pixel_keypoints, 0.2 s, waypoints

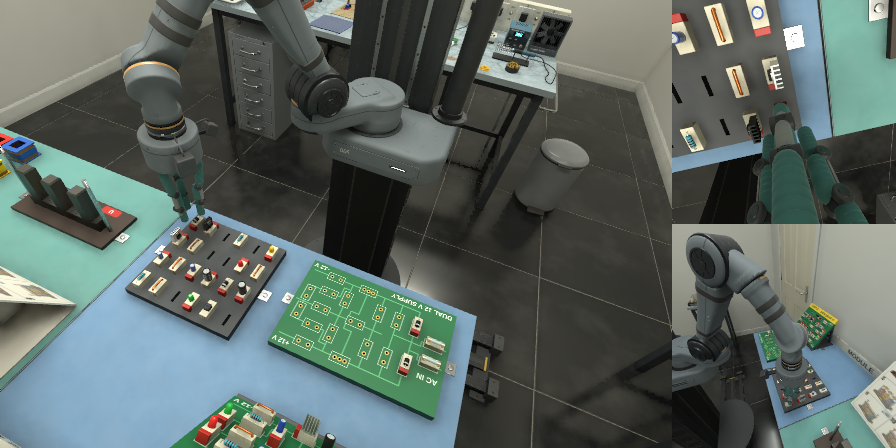R -311 -31 794, -9 67 73, -99 4 -15, 26. Base. Camera 1466, 9 -67 -73

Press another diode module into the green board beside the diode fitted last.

R344419512367482511344483511 B500500500
